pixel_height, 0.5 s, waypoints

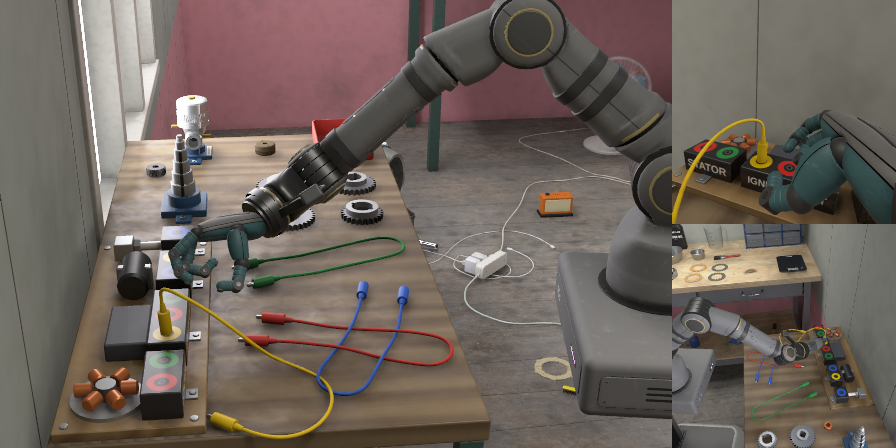R -158 565 1012, -18 66 -73, -96 -29 -3, 16, tips 14 20 91, 14 59 92, 5 36 62. Camera 645, 0 43 90, 100 0 0

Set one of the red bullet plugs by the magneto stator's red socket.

R228280085549454527501t500500500i499500500m500500499
